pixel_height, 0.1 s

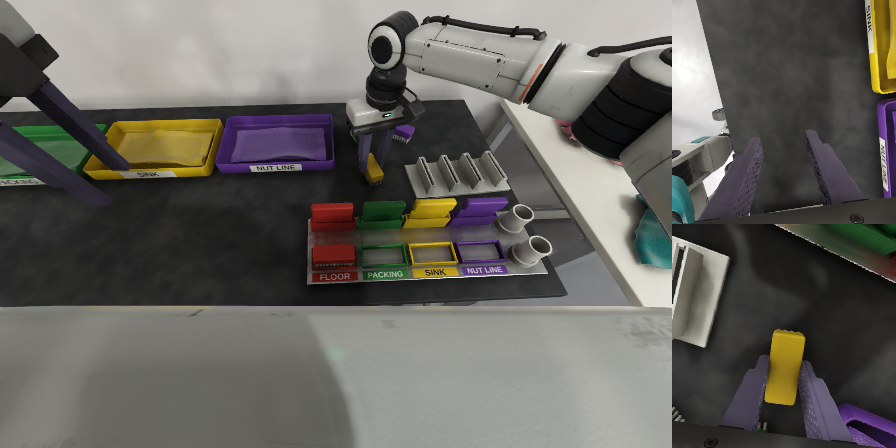R 87 427 417, 0 100 0, -95 0 -31, 33. L -311 242 210, 0 100 0, -1 0 100, 50. Base. Head 0 60. Camera 463, 0 87 50, 100 0 0

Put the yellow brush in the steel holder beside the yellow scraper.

R371159053500499500492 L104178221 B500500500
